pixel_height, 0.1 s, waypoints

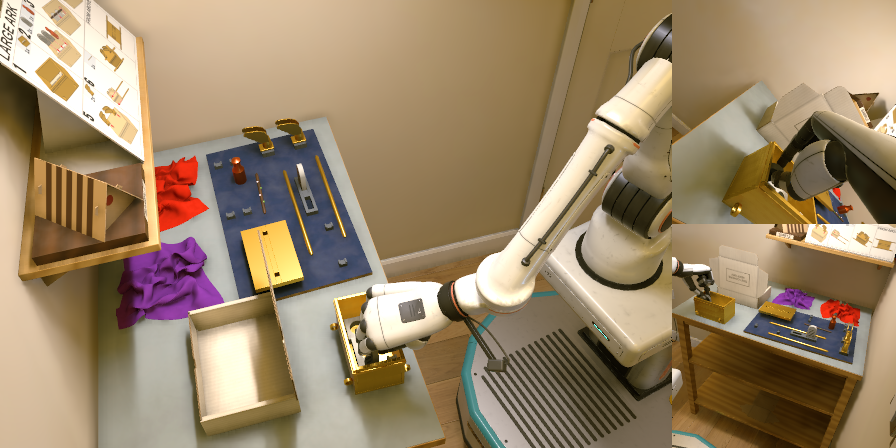R 4 1035 593, -31 92 26, -94 -25 -22, 0, tips 21 51 177, 23 80 178, 9 64 89, -15 61 79, -31 59 72. Camera 1136, -5 76 65, 100 6 0

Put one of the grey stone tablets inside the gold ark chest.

R373347100501500498500t501509498i501493497m500499500r500501500l501500500
